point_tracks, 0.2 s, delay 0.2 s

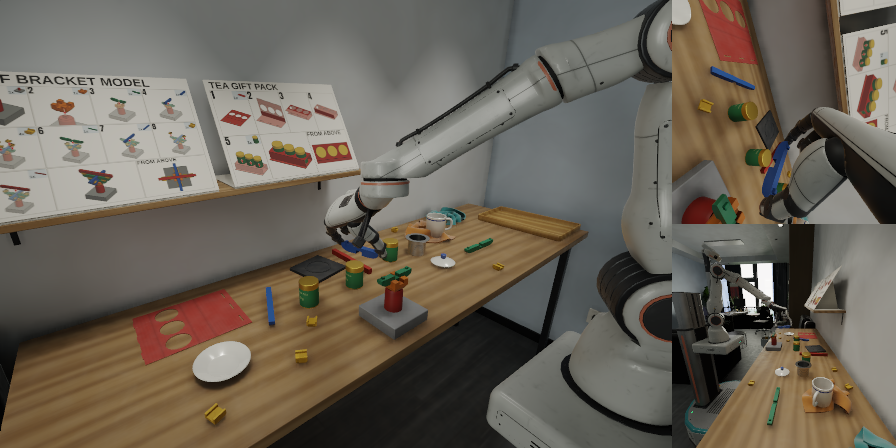R 60 56 849, 35 59 73, -80 -22 55, 74, tips 21 1 176, 21 129 178, 9 64 89, -14 60 79, -31 59 72. Base. Camera 536, -1 -94 -34
0: (343.1, 216.8, 0.761)
1: (374.1, 249.4, 0.823)
2: (343.4, 240.2, 0.875)
3: (0.021, 0.001, 0.176)
4: (0.021, 0.129, 0.178)
5: (0.009, 0.064, 0.089)
6: (-0.014, 0.060, 0.079)
7: (-0.031, 0.059, 0.072)
base: (0.000, 0.000, 0.000)

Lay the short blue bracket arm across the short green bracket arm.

0: (371.5, 228.0, 0.744)
1: (403.0, 262.5, 0.792)
2: (378.8, 252.0, 0.849)
3: (0.021, 0.019, 0.177)
4: (0.022, 0.112, 0.179)
6: (-0.015, 0.061, 0.079)
